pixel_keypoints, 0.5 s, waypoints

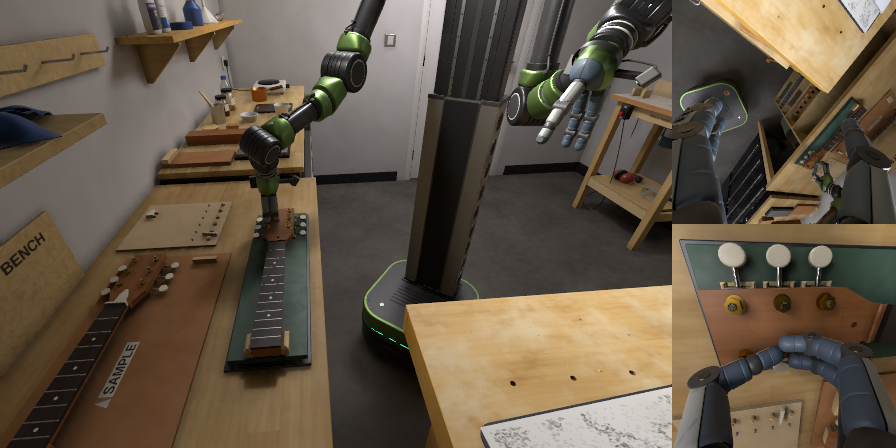R -179 -10 932, 4 90 43, 16 42 -89, 0, tips 0 -9 128, 12 4 128, -12 11 131. L 401 -152 588, -22 89 40, -78 8 -62, 126, tips 0 75 145, 12 -74 147, -12 -74 147. Base. Camera 557, -2 -83 -56

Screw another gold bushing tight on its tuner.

R435436487438494491431496498t500504499i500500500m500493496 L757263500706366500735376500 B500500500
